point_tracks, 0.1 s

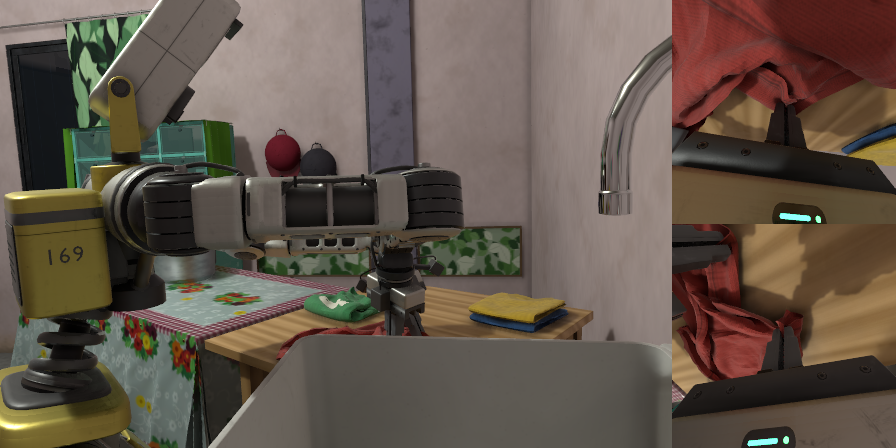R 110 217 1029, 2 94 33, 56 26 -78, 4. L 172 228 1155, 37 92 -14, 71 -18 68, 3. Base. Camera 400, -5 -99 -12
0: (394.1, 280.4, 0.989)
1: (389.1, 335.4, 1.038)
2: (397.2, 340.8, 1.020)
10: (394.5, 277.8, 1.172)
11: (419.5, 328.9, 1.162)
12: (413.1, 332.3, 1.147)
base: (0.000, 0.000, 0.000)

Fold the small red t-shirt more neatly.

0: (394.1, 278.8, 0.989)
1: (388.7, 333.7, 1.039)
2: (397.5, 339.5, 1.018)
10: (394.5, 276.1, 1.169)
11: (420.7, 326.7, 1.160)
12: (415.0, 329.9, 1.147)
